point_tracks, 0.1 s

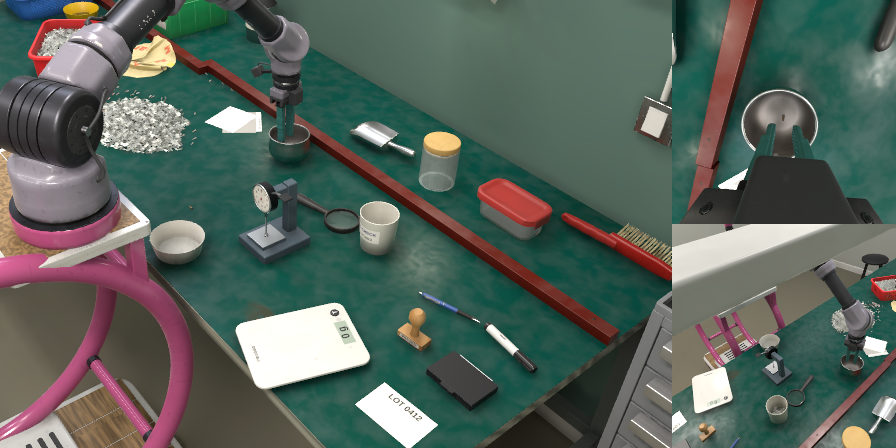R -128 -228 1955, -5 79 61, -55 49 -68, 24. Camera 1071, 5 -80 -60
0: (285.0, 90.1, 1.883)
1: (289.6, 129.2, 1.970)
2: (279.3, 136.3, 1.940)

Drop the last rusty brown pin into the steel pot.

0: (281.8, 81.1, 1.855)
1: (286.7, 121.3, 1.942)
2: (276.0, 128.2, 1.912)
